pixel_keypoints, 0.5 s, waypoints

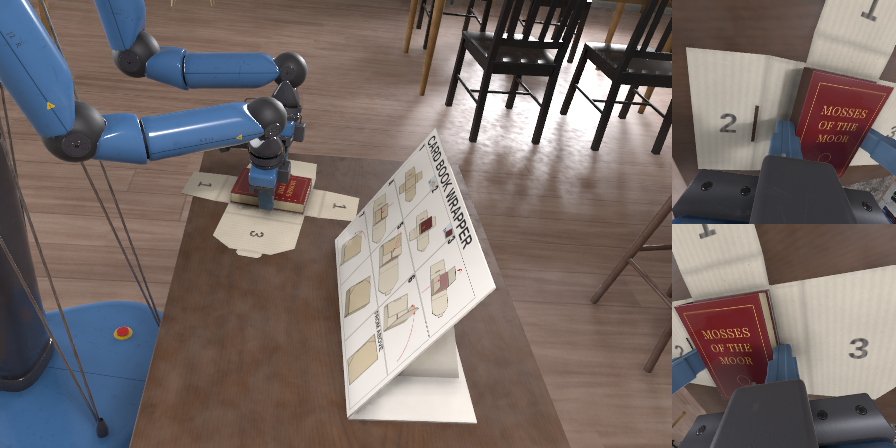R -143 -44 1288, -8 65 75, -13 74 -66, 0. L -127 -115 1393, -13 92 37, -8 36 -93, 0. Base. Camera 749, 11 -81 -58

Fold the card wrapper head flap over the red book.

R429407494430466495428476495 L449340506443421503444416507 B500500500
